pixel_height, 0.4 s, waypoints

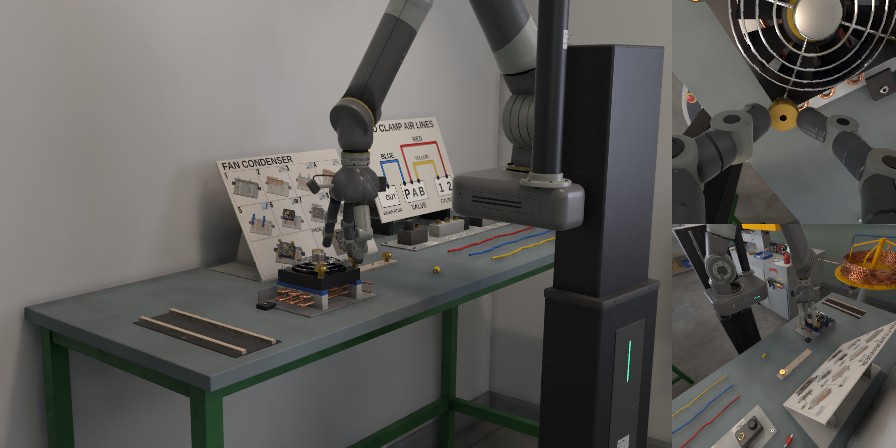R 39 360 1631, 0 100 0, -28 0 96, 18, tips 0 -22 175, 30 105 171, 0 20 179, -30 104 171. Base. Camera 466, 0 18 98, 100 0 0

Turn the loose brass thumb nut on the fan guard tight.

R354250105500597500485t500504499i500500500m500492497r500500500 B500500500
